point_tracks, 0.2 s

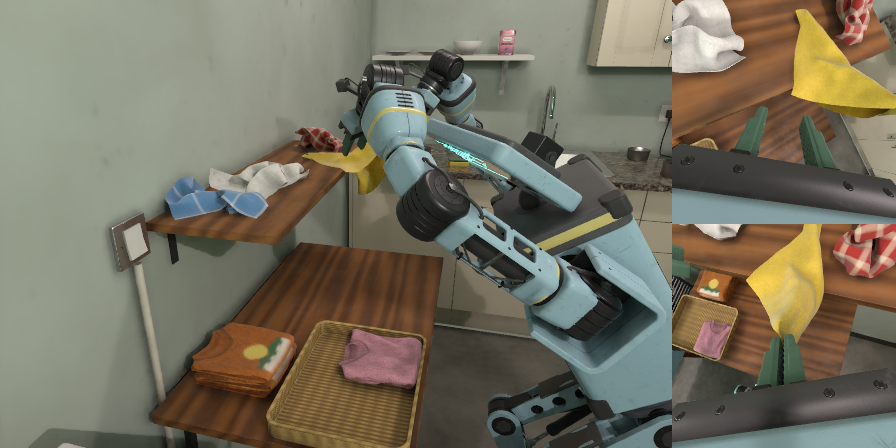R 173 -260 1277, -59 79 16, -23 -36 91, 4. L 42 -186 1119, -25 49 83, 79 -39 47, 40. Base. Camera 1491, -1 -93 -37
0: (424.9, 92.0, 1.257)
1: (399.4, 129.2, 1.266)
2: (396.4, 127.7, 1.287)
10: (368.1, 111.4, 1.019)
11: (361.9, 142.1, 1.133)
12: (342.9, 149.8, 1.104)
base: (0.000, 0.000, 0.000)

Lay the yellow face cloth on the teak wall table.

0: (425.4, 91.9, 1.258)
1: (399.7, 129.1, 1.267)
2: (397.0, 127.8, 1.287)
10: (368.6, 116.2, 1.016)
11: (363.3, 142.6, 1.134)
12: (345.4, 153.2, 1.107)
